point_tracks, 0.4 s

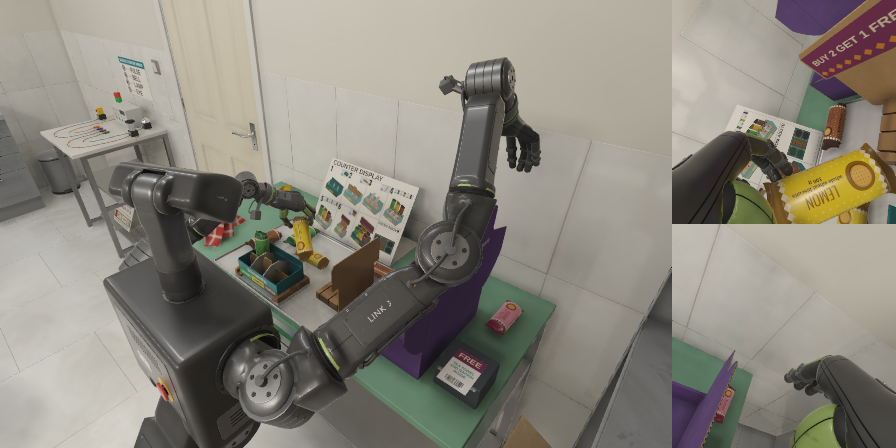R 330 -107 807, 2 84 54, 82 -33 47, 96, tips 15 -12 123, 21 106 124, 4 106 125, -13 107 122, -28 104 102. L -115 -4 1277, 20 61 76, -97 22 9, 49, tips 16 -14 125, 24 -79 125, 7 -77 125, -10 -42 56, -22 -42 51. Base. Camera 1732, -2 -84 -54
0: (509.9, 111.8, 0.742)
1: (478.9, 178.1, 0.780)
2: (514.5, 163.1, 0.835)
3: (0.015, -0.012, 0.123)
4: (0.021, 0.106, 0.124)
5: (0.004, 0.106, 0.125)
6: (-0.013, 0.107, 0.122)
7: (-0.028, 0.104, 0.102)
10: (288.2, 197.0, 1.186)
11: (288.9, 224.0, 1.280)
12: (309.5, 219.3, 1.274)
13: (0.016, -0.014, 0.125)
14: (0.024, -0.079, 0.125)
15: (0.007, -0.077, 0.125)
16: (-0.010, -0.042, 0.056)
17: (-0.022, -0.042, 0.051)
base: (0.000, 0.000, 0.000)

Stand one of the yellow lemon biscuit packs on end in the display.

0: (509.9, 111.8, 0.742)
1: (478.9, 178.1, 0.780)
2: (514.5, 163.1, 0.834)
10: (261.1, 204.8, 1.158)
11: (274.8, 219.3, 1.271)
12: (289.5, 218.9, 1.249)
13: (0.018, -0.044, 0.118)
14: (0.023, -0.063, 0.123)
15: (0.006, -0.063, 0.121)
17: (-0.021, -0.041, 0.051)
